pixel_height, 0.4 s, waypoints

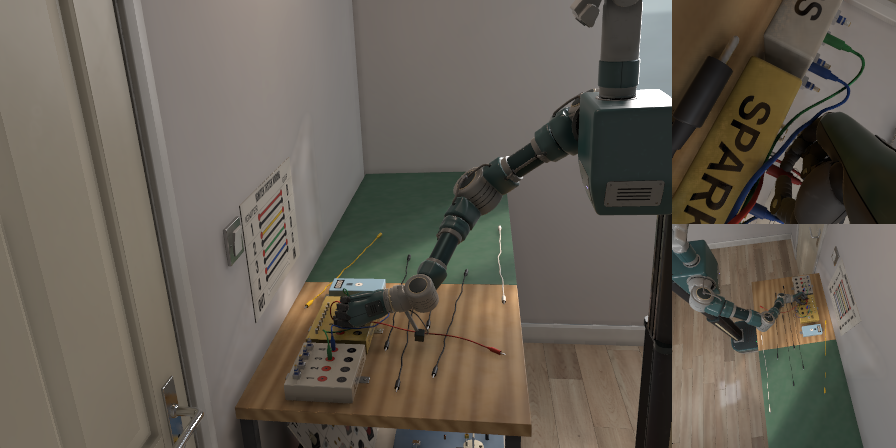R -55 785 1485, -66 28 70, -72 2 -69, 0, tips 17 37 107, 19 55 109, 7 45 63, -10 43 56, -22 42 50. Base. Camera 851, -3 34 94, 100 8 0

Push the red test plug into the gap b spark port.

R339316059497500496500t504520487i505480485m500500500r500500500l500500500
